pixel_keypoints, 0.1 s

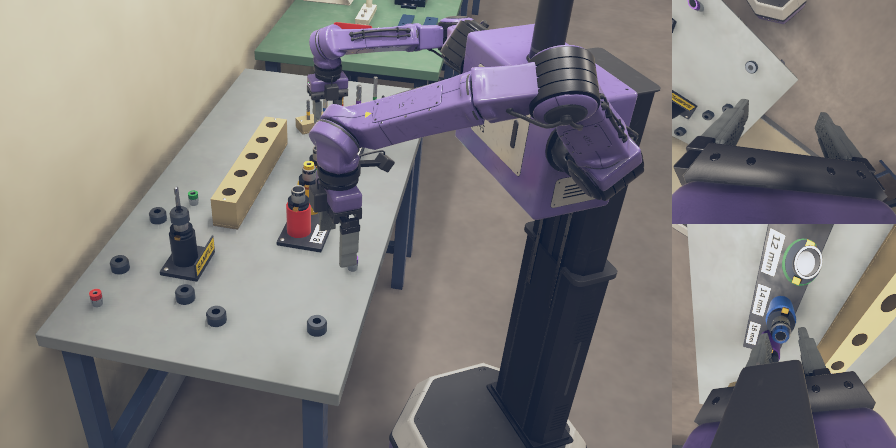R -23 -268 1975, -3 80 60, -96 15 -24, 40. L 3 29 1309, -1 80 60, 33 57 -75, 94. Base. Camera 1125, 1 -80 -60

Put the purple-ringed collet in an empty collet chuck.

R486283474497346475474350475 L502436500 B500500500
